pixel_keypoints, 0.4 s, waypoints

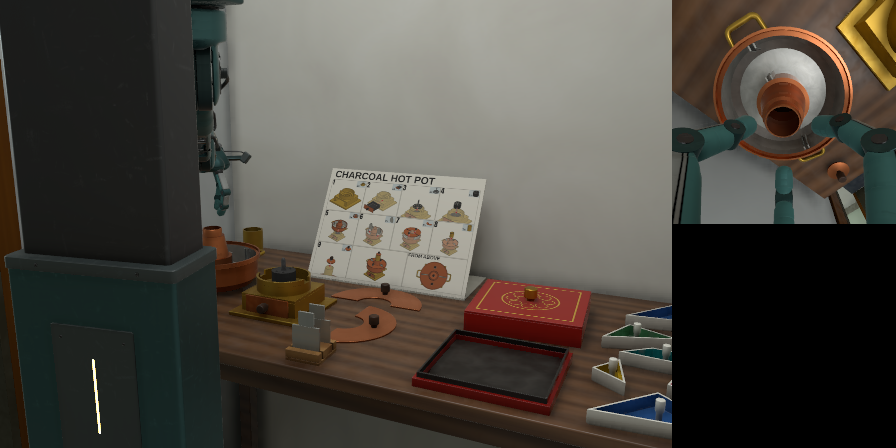R -307 -40 1684, 1 97 23, -25 22 -94, 60, tips 0 -38 152, 33 19 152, -33 19 152. Base. Camera 542, 0 -97 -23

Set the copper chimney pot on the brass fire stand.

R374412503382480501369488505t500503500i498499500m503498500 B500500500
